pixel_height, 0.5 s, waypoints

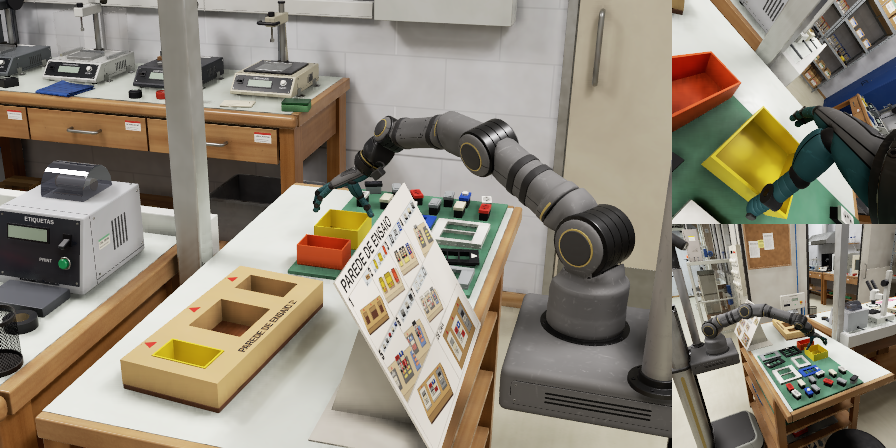R 12 723 1837, 0 100 0, -95 0 31, 81, tips 12 -23 96, 18 102 96, 3 103 97. Base. Camera 793, 0 38 93, 100 0 0

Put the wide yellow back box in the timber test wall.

R342221050t500508506i500495503m500497502
